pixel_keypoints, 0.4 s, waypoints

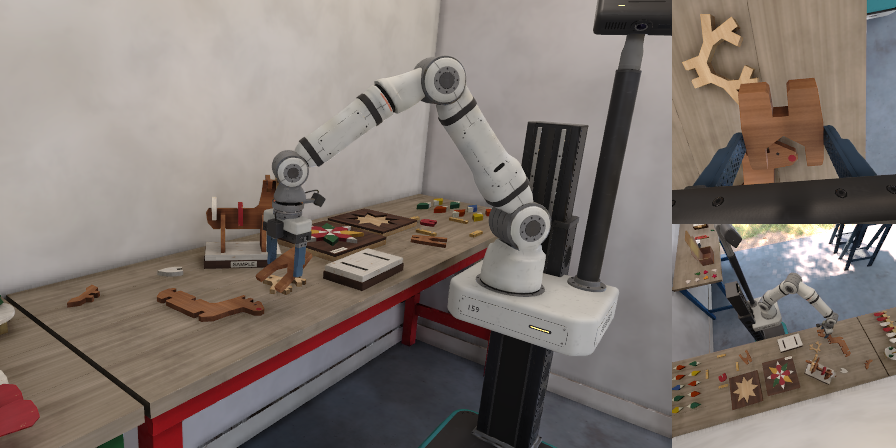R -117 93 1142, -8 94 32, 74 28 -62, 78. Base. Camera 490, 5 -96 -26

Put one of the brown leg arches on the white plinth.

R483466566480517584507531595 B500500500
